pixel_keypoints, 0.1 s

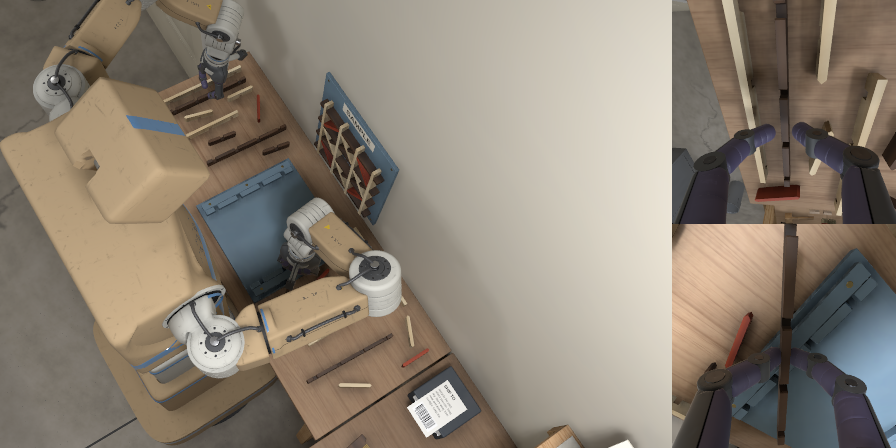R -92 107 1582, -12 35 93, -94 -35 1, 2, tips 0 -8 145, 0 10 146. L -336 -354 1757, -30 35 89, 52 84 -15, 14, tips 0 16 146, 0 -15 146. Base. Camera 2444, 10 -36 -93

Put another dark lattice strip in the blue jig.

R457529503457553504450552503t500519489i500470483 L379260500t500500500i500501500 B500500500
